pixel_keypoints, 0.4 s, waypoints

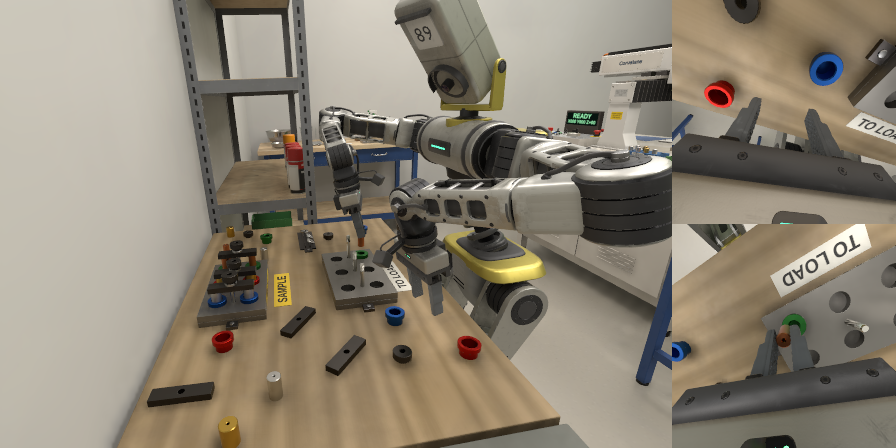R 67 20 967, 28 91 31, -10 34 -93, 17. L 175 145 688, 22 89 39, -33 -31 89, 57. Base. Camera 440, -4 -94 -33

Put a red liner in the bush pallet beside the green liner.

R512454491524514482523518499 L620565392612632406645667399 B500500500
